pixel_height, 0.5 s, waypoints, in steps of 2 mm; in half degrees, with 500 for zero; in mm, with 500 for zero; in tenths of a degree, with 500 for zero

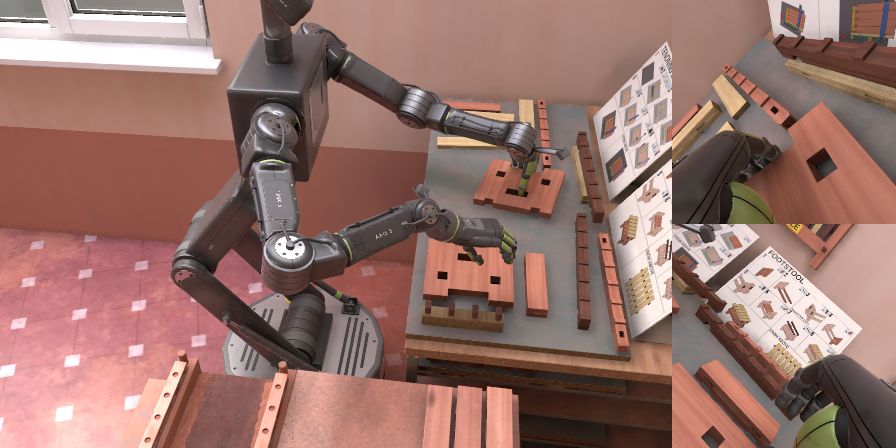R 289 1033 1084, 34 94 4, 93 -34 12, 37, tips 15 21 124, 21 73 126, 4 72 125, -12 73 121, -28 75 109. L 461 1149 1489, -1 100 0, -42 -1 -91, 91, tips 16 5 125, 21 -100 125, 4 -101 125, -13 -101 122, -28 -95 107. Base. Camera 1972, -3 65 76, 100 4 0

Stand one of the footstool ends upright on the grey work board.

R490254470t500499500m500501500r500500500l500500500 L524170434481495509485t499454498i499527502m500513501r501508501l500500500 B500500500
